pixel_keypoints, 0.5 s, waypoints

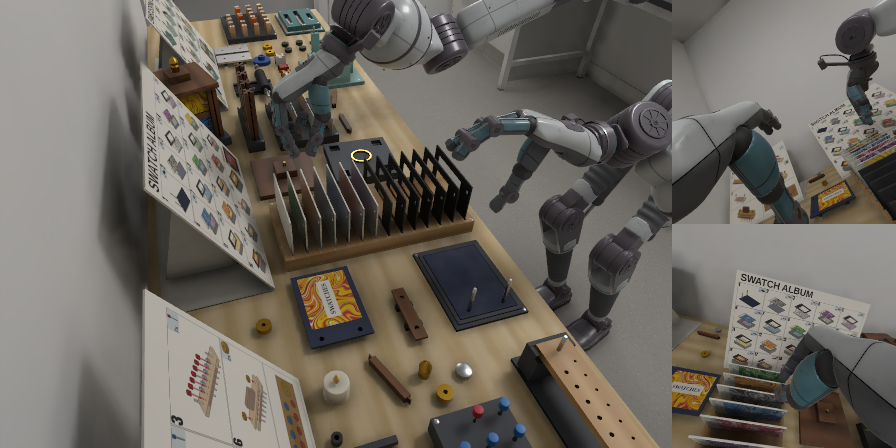R -61 -141 866, 3 91 42, -100 6 -7, 0, tips 22 44 153, 24 73 155, 9 54 93. L 215 -70 715, -76 61 22, 57 47 67, 119, tips 21 22 147, 30 -138 148, 6 -139 149. Base. Camera 650, -1 -74 -67

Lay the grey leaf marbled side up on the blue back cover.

R462308522471405520457406519t500500500i500500500m500500500 L710356503656467500624391499t500500500m500500501 B500500500
